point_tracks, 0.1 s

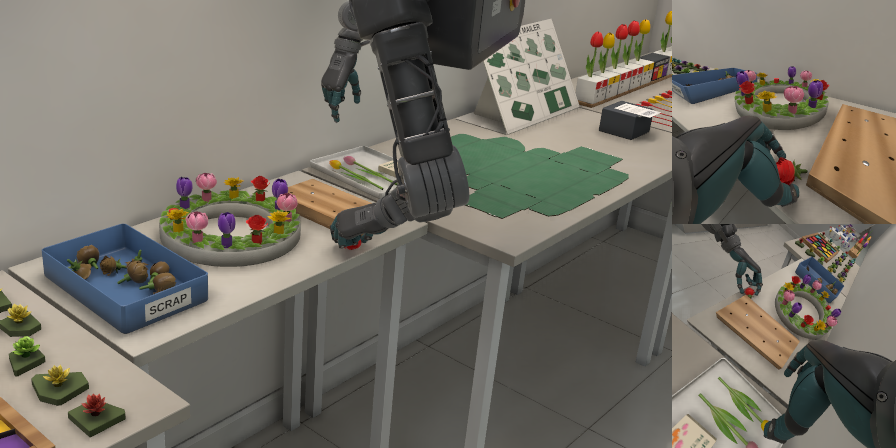R 26 -283 2184, 17 74 65, -59 60 -53, 47, tips 15 4 124, 15 89 125, 7 43 74, -10 40 66. L 32 31 1922, -9 49 87, 99 0 11, 25, tips 15 -19 124, 15 -75 125, 6 -43 74, -10 -40 66. Base. Camera 866, 4 -90 -43
0: (337.6, 65.2, 2.106)
1: (353.6, 99.8, 2.202)
2: (337.5, 114.5, 2.166)
3: (0.015, 0.004, 0.124)
4: (0.015, 0.089, 0.125)
5: (0.007, 0.043, 0.074)
6: (-0.010, 0.040, 0.066)
10: (356.2, 209.4, 1.818)
11: (360.1, 237.4, 1.924)
12: (339.5, 237.5, 1.919)
13: (0.015, -0.019, 0.124)
14: (0.015, -0.075, 0.125)
15: (0.006, -0.043, 0.074)
16: (-0.010, -0.040, 0.066)
base: (0.000, 0.000, 0.000)

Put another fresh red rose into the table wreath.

0: (337.6, 65.1, 2.106)
1: (353.6, 99.8, 2.202)
2: (337.5, 114.4, 2.166)
4: (0.015, 0.090, 0.125)
10: (356.3, 207.1, 1.816)
11: (356.4, 235.3, 1.921)
12: (343.4, 235.4, 1.918)
13: (0.015, -0.026, 0.123)
14: (0.015, -0.068, 0.124)
15: (0.006, -0.043, 0.071)
16: (-0.010, -0.040, 0.063)
